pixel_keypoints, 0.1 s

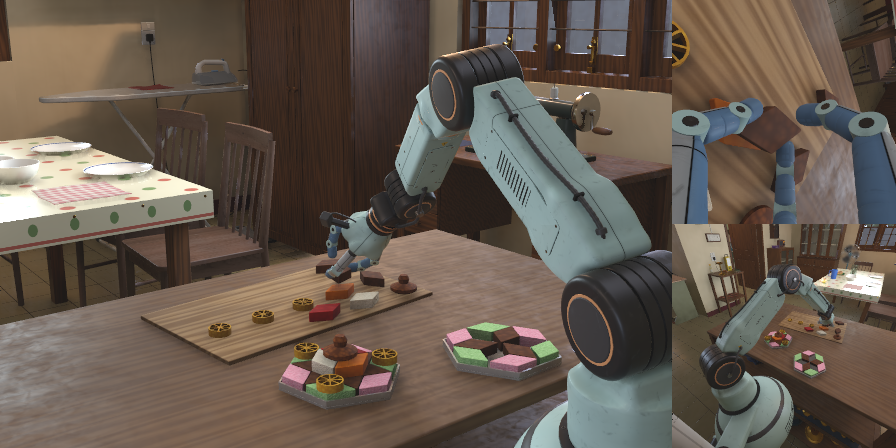R 5 75 1617, -49 52 70, 42 -57 71, 37, tips 0 -29 146, 18 10 143, -25 16 147. Base. Camera 551, -1 -97 -25

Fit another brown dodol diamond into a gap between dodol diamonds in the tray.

R564511485521574478525552474t500507498i500500500m507490497 B500500500
